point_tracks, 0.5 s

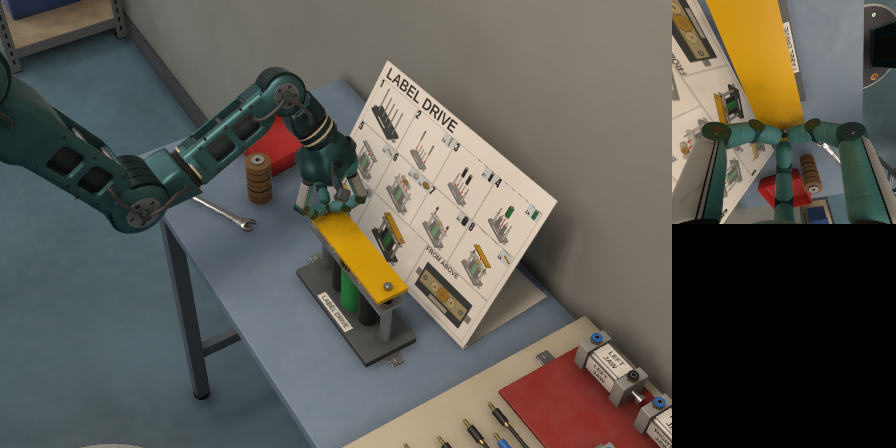R -15 -25 1517, 0 68 74, -97 -19 17, 9, tips 0 -12 136, 11 7 136, -11 6 137. Base. Camera 1263, 1 -68 -74
0: (325.7, 154.1, 1.429)
1: (334.4, 209.2, 1.515)
2: (317.5, 206.0, 1.520)
3: (0.000, -0.012, 0.136)
4: (0.011, 0.007, 0.136)
5: (-0.011, 0.006, 0.137)
base: (0.000, 0.000, 0.000)

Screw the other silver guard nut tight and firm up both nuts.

0: (325.5, 162.5, 1.441)
1: (333.2, 218.7, 1.524)
2: (318.3, 211.1, 1.535)
3: (0.000, -0.013, 0.137)
4: (0.011, 0.006, 0.136)
